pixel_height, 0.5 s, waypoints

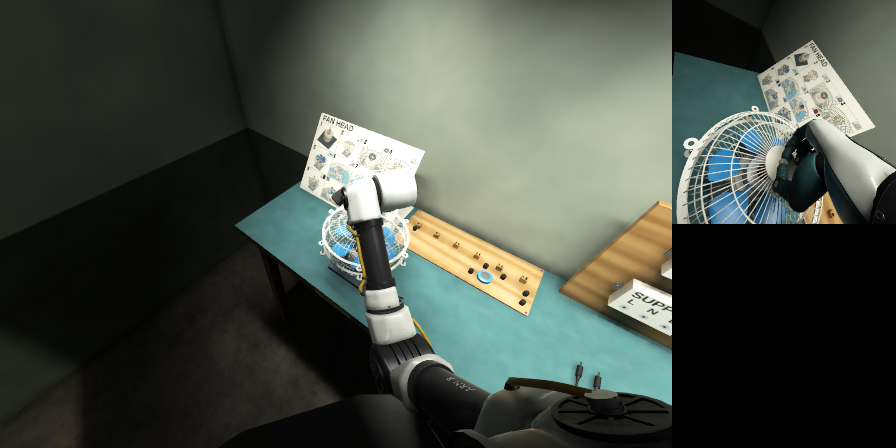R 81 520 505, -1 100 1, -11 -1 99, 1, tips 18 34 106, 19 56 108, 6 44 66, -9 41 59, -20 37 55. Base. Head -15 46. Camera 708, 0 72 69, 100 0 0

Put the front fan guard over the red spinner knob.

R366225175501498501499t502514492i503486490m500500500r500500500l500500500 B500500500 E500500
